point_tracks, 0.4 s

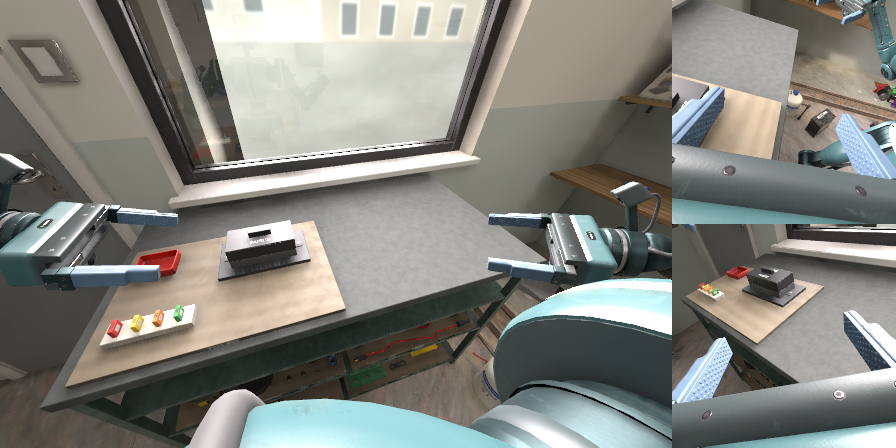R 276 28 385, -85 -8 52, 46 -59 66, 110. L -254 27 323, 89 7 45, 34 57 -75, 110. Base. Camera 506, 0 -78 -62
0: (597.3, 248.6, 0.323)
1: (496.1, 266.3, 0.342)
2: (495.0, 217.2, 0.428)
10: (34.4, 238.4, 0.269)
11: (145.1, 275.5, 0.274)
12: (168.8, 217.4, 0.372)
base: (0.000, 0.000, 0.000)

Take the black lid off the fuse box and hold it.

0: (541.3, 244.6, 0.360)
1: (453.9, 256.0, 0.388)
2: (459.0, 223.1, 0.460)
10: (29.2, 240.6, 0.271)
11: (153.9, 258.3, 0.313)
12: (157.3, 229.9, 0.376)
